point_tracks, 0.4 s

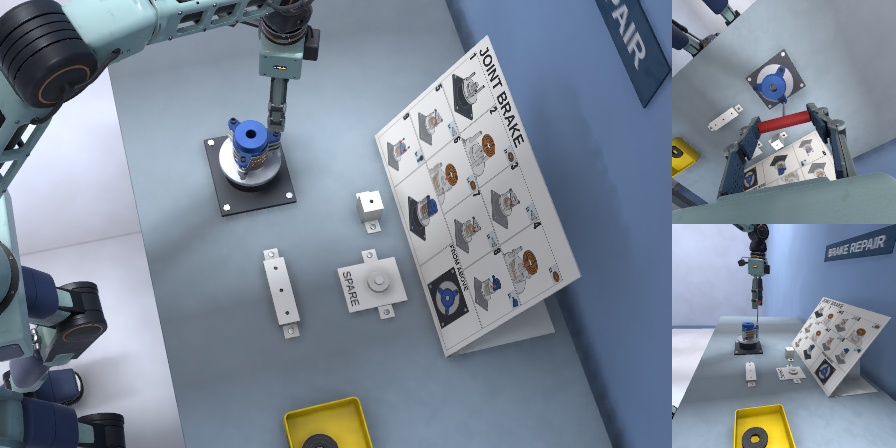R -87 -195 1572, -9 42 90, 7 -90 43, 78. Base. Camera 2384, 9 -43 -90
0: (281.2, 51.1, 1.464)
1: (275.1, 123.4, 1.551)
2: (281.0, 69.1, 1.593)
base: (0.000, 0.000, 0.000)

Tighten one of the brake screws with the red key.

0: (281.6, 50.8, 1.464)
1: (299.9, 112.7, 1.563)
2: (256.8, 79.1, 1.581)
